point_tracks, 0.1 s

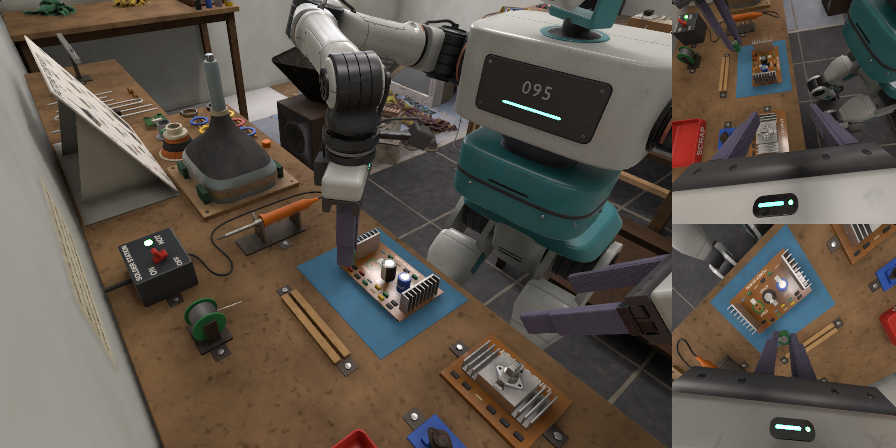R 17 41 621, -1 78 62, -19 61 -77, 20. L 270 94 495, -39 27 88, 80 -37 47, 94. Base. Camera 517, 0 -78 -63
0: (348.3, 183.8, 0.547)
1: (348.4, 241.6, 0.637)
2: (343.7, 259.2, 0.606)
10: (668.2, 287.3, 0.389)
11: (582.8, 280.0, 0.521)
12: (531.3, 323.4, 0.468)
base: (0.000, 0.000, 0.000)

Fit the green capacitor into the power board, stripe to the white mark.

0: (360.2, 174.8, 0.566)
1: (360.0, 236.4, 0.648)
2: (354.3, 243.9, 0.634)
10: (668.3, 287.4, 0.389)
11: (582.8, 280.2, 0.521)
12: (531.4, 323.6, 0.468)
